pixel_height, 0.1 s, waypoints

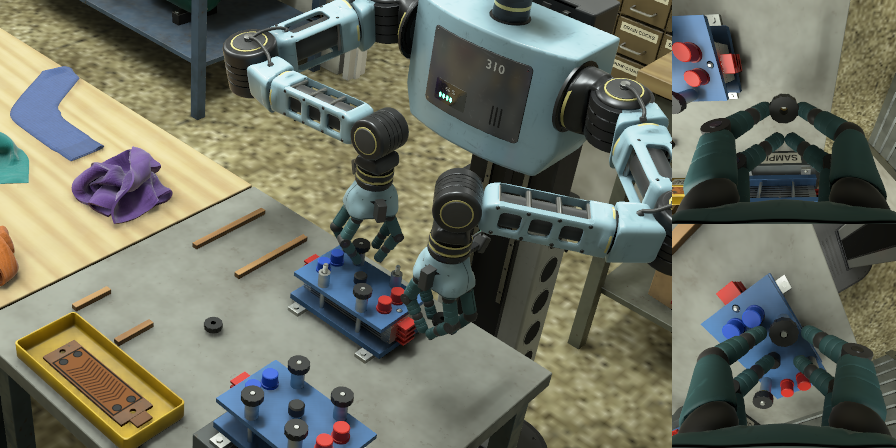R 138 1014 1354, 0 100 0, 96 0 27, 35, tips 18 -25 131, 19 26 131, -19 19 130, -19 -19 130. L 232 981 1141, 0 100 1, 71 0 -71, 23, tips 19 19 131, 19 -20 131, -19 -7 127, -19 9 127. Base. Camera 1125, 5 58 81, 100 -9 0

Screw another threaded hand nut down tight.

R371245111500400500499t500499500i500500500m500506501r500495501 L433323143500500500485t500491497i500514495m500500500r500499500 B500501500
